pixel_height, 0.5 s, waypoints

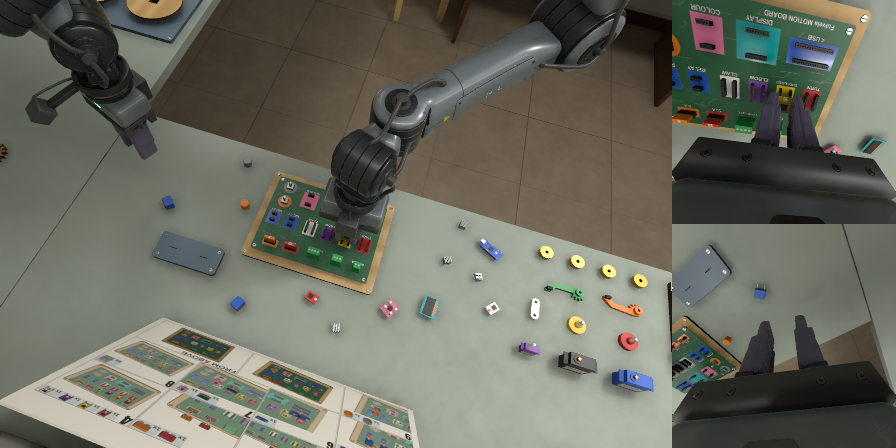R -271 572 419, 0 100 0, -77 0 64, 28. L 72 658 313, 0 100 -1, 96 0 -29, 15. Base. Camera 703, 7 89 45, 100 -8 0

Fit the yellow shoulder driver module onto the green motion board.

R138142131 L346234035499500500485 B500500500
